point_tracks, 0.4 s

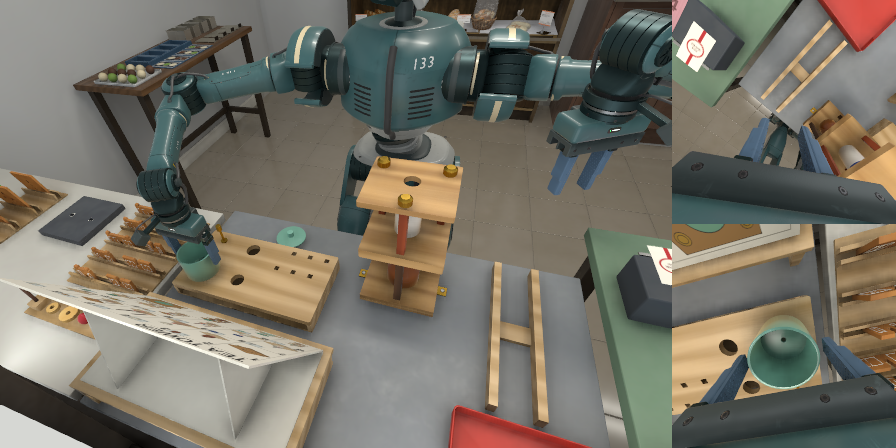R -336 71 823, 7 71 70, -94 -18 28, 102. L 379 -66 551, 8 72 69, -98 18 -8, 41. Base. Camera 1418, -7 -72 -69
0: (175.5, 216.4, 0.739)
1: (216.6, 258.0, 0.806)
2: (174.8, 247.5, 0.840)
10: (604.7, 111.8, 0.468)
11: (552.2, 185.4, 0.549)
12: (587.6, 178.9, 0.553)
base: (0.000, 0.000, 0.000)

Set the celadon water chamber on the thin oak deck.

0: (177.5, 220.5, 0.748)
1: (217.9, 261.4, 0.814)
2: (176.5, 250.9, 0.848)
